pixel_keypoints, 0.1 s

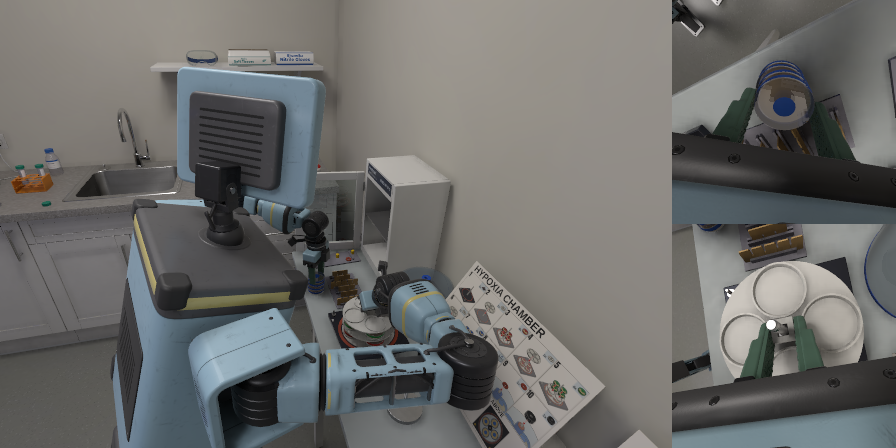R 103 249 1086, -20 44 88, 96 -10 27, 22. L -68 183 1289, 0 88 47, 40 -43 81, 58. Base. Camera 850, 2 -87 -49

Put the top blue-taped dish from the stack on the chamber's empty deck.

R545607500528625501539621499 L479531498485567495476582501
